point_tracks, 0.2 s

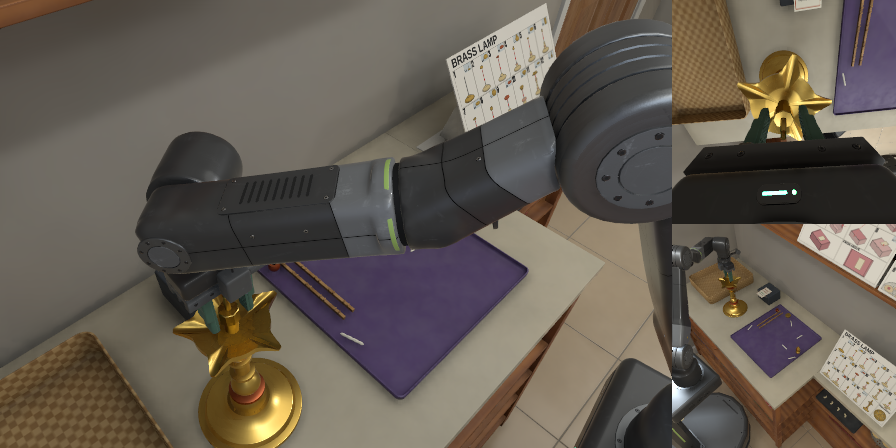R -137 112 673, -1 69 72, 74 -48 47, 41. Base. Camera 835, 1 -69 -72
0: (213.5, 248.9, 0.586)
1: (207.7, 323.9, 0.658)
2: (247.6, 297.2, 0.687)
base: (0.000, 0.000, 0.000)

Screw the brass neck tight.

0: (213.8, 249.0, 0.586)
1: (223.2, 316.4, 0.666)
2: (233.6, 304.4, 0.679)
